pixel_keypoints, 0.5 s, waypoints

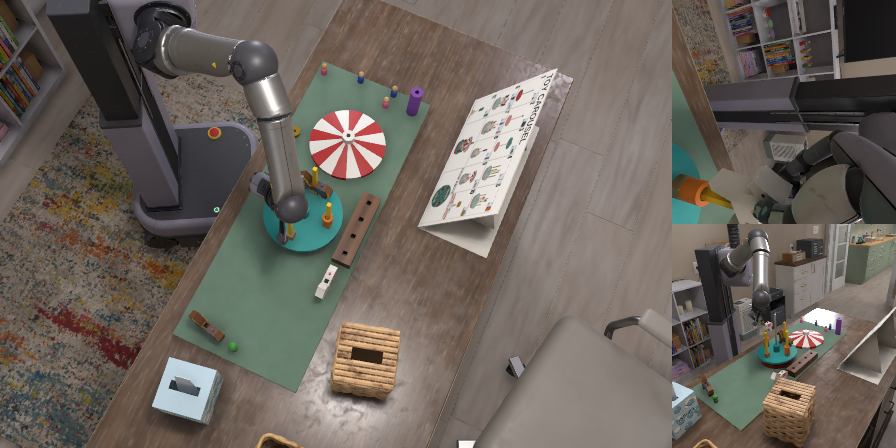R -151 -85 1598, 19 -13 97, -91 -40 13, 8, tips 13 24 104, 13 51 105, 6 38 52, -8 37 47. Base. Camera 1671, 4 -35 -93

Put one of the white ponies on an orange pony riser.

R419462529439458527432453526t500514496i502487495m500500500r500500500 B500500500
